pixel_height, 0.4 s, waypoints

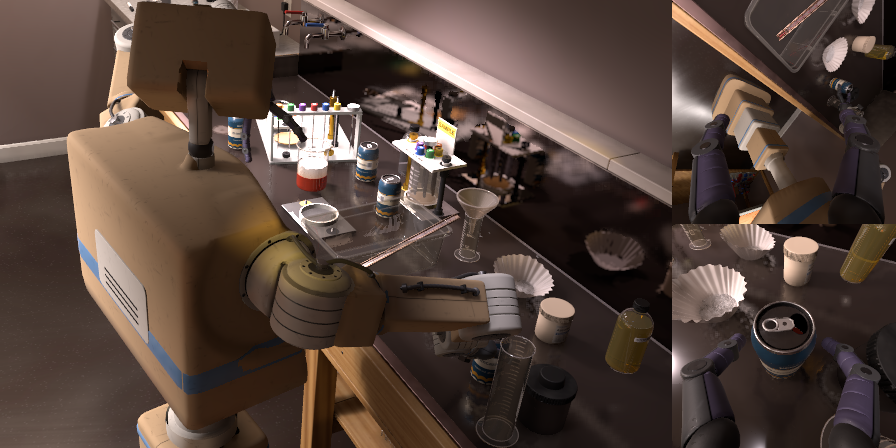R 390 973 1196, 53 59 61, 76 0 -65, 90, tips 0 -53 146, 0 53 147. L -94 705 1545, 43 85 -31, 83 -50 -22, 126, tips 0 74 146, 0 -74 147. Base. Camera 1059, 3 50 86, 100 -7 0

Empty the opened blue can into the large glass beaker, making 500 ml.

R490347087500501501487t500505500i500491500 L274145354501501500500t500500500i500500500 B500501500
